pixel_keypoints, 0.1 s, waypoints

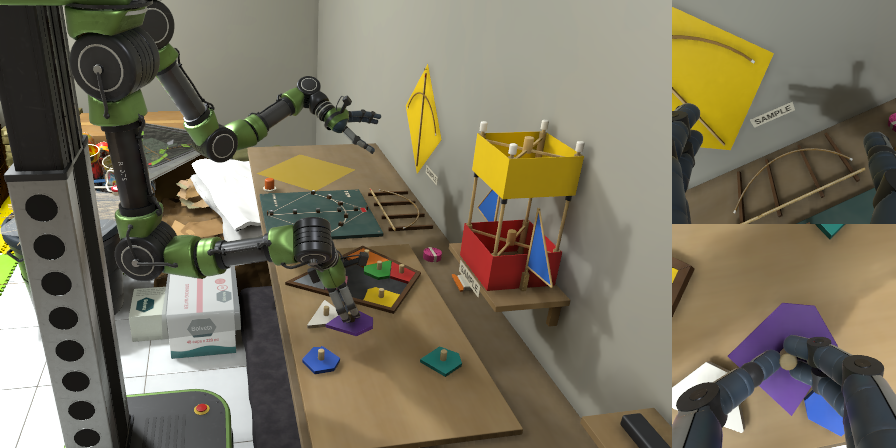R 31 192 1337, 37 84 40, 9 40 -91, 3, tips 0 -11 145, 12 8 146, -12 11 146. L 112 -276 1864, 93 34 17, -15 73 -67, 126, tips 0 75 145, 12 -74 147, -12 -74 147. Base. Camera 866, 3 -89 -45

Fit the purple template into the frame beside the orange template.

R494540542512600543513605548t500506498i500496498m500493497 L499342500 B500500500
